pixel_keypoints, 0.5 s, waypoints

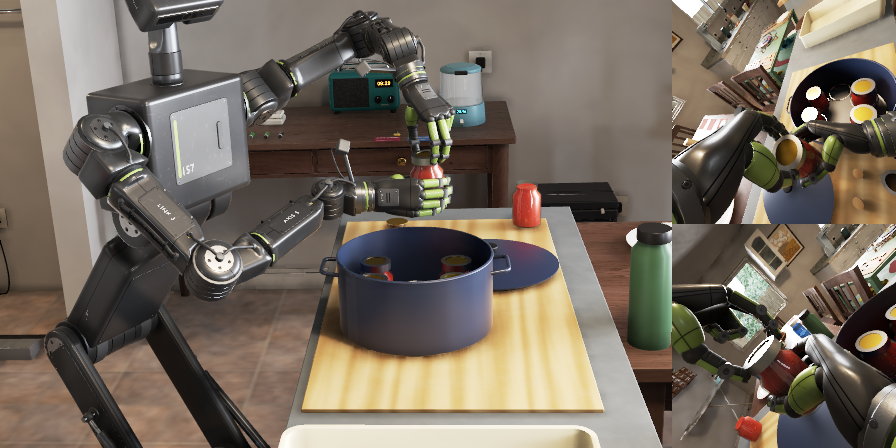R 195 -86 2067, 70 -20 68, 71 15 -69, 50, tips 15 11 124, 20 76 125, 4 76 125, -14 78 122, -28 79 109. L 177 -139 2038, 5 94 35, -54 -27 80, 51, tips 14 -15 124, 23 -81 126, 6 -81 125, -10 -43 56, -22 -42 51. Base. Camera 1634, -5 -94 -33

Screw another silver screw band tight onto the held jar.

R556449500586431498606437502t501534494i501485497m501488497r500495499l502496500 L587306500592389498584402502t503475495i499513499m500513497r500500500l501501500 B500500500
